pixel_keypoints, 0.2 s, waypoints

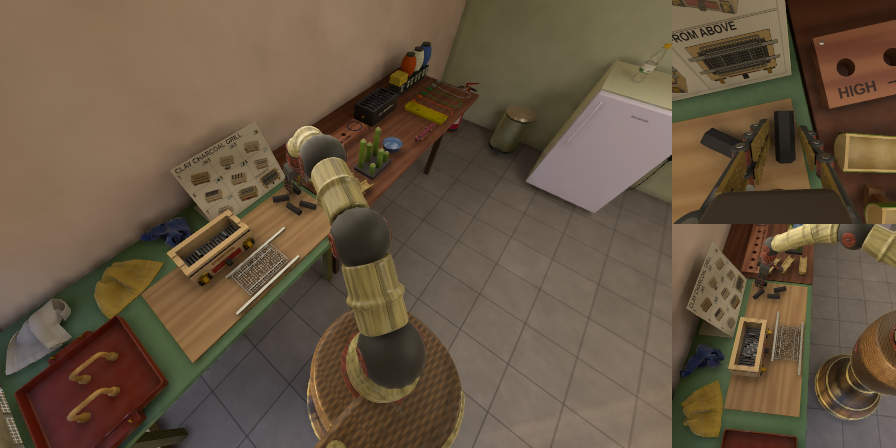R -197 -178 1243, -18 38 91, 77 -52 37, 43. Base. Camera 954, 0 -58 -82

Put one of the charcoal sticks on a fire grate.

R458421500454446503461439497 B500500500
